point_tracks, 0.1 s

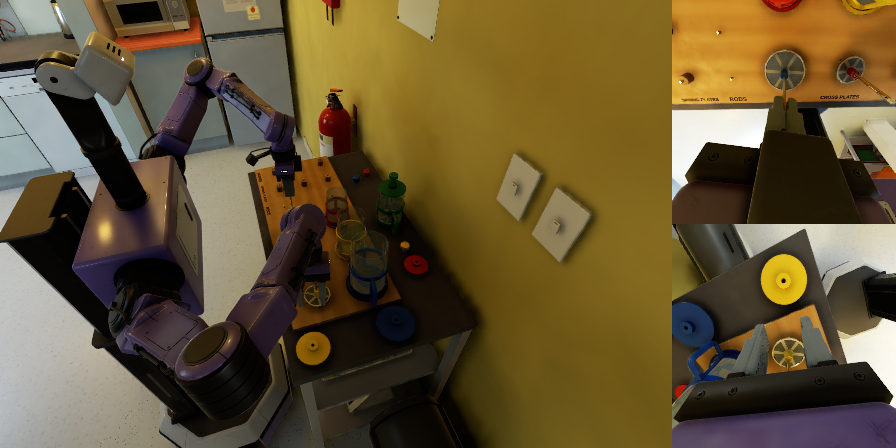R -58 177 819, 4 84 54, -100 7 -3, 42. L -139 -99 1039, 4 71 70, 9 70 -71, 5. Base. Camera 818, -3 -71 -70
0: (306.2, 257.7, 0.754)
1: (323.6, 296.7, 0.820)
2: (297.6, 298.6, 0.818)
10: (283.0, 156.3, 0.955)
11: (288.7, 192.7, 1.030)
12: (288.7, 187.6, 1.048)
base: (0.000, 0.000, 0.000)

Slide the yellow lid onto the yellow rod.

0: (303.1, 283.3, 0.773)
1: (322.7, 321.4, 0.831)
2: (297.3, 327.0, 0.822)
10: (282.8, 156.3, 0.955)
11: (286.5, 192.2, 1.032)
12: (290.4, 188.4, 1.044)
